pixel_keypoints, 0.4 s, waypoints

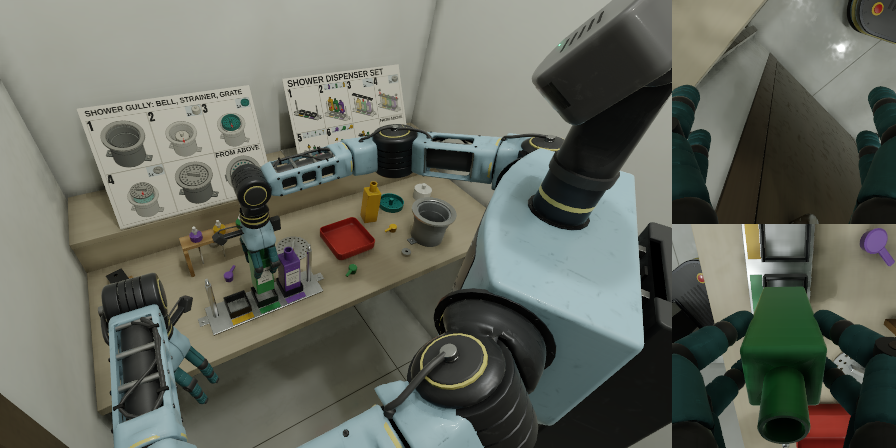R -176 92 850, -5 75 66, -49 -60 64, 38, tips 19 -27 130, 19 27 131, -19 27 131, -19 -27 131. L -288 271 647, -6 75 66, 96 22 -16, 112, tips 19 66 131, 19 -66 131, -19 -66 131, -19 66 131. Base. Camera 778, 6 -75 -66

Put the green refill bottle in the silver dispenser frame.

R421508511428572516421554504t500517495i500471489m500471489r500528490 L320672500 B500500500
